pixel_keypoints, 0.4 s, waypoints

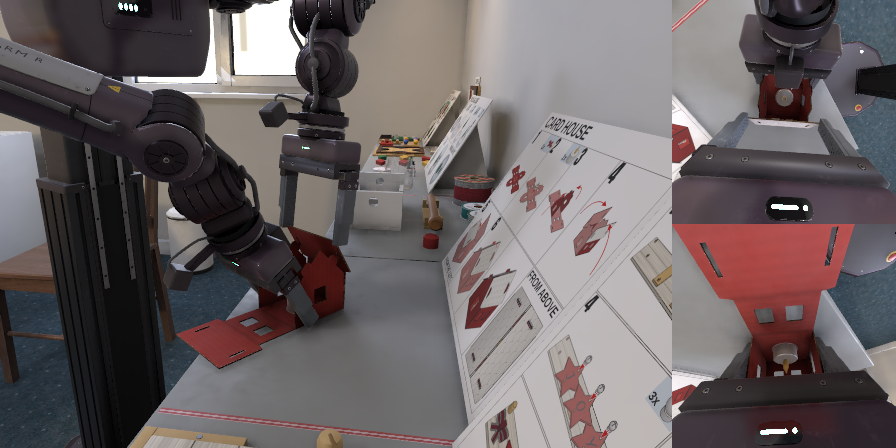R -68 110 654, 36 72 59, -69 -21 69, 82. L -33 4 657, -10 98 19, -69 -21 69, 101. Base. Camera 310, 1 -96 -29

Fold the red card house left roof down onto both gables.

R410525501473636503429602498 L484380503443499489499527493 B500500500
